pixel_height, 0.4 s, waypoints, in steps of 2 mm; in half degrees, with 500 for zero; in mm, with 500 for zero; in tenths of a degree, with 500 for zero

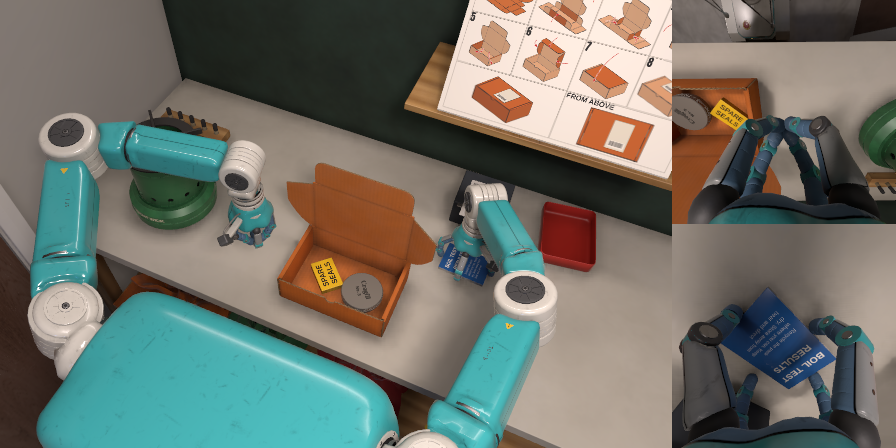R 302 1073 708, -1 100 -1, -90 0 44, 102, tips 0 -63 123, 43 0 123, 0 53 123, -57 0 123. L -150 934 668, 0 100 1, -94 0 -34, 5, tips 0 9 122, 6 0 122, 0 -9 122, -6 0 122. Base. Camera 1945, 1 80 60, 100 -1 0

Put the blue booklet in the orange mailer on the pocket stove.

R463262434499500500481t500525500i473501494m502471497r524501500 L255238505500500500495t500498499i497500499m500503498r503500499 B500500500
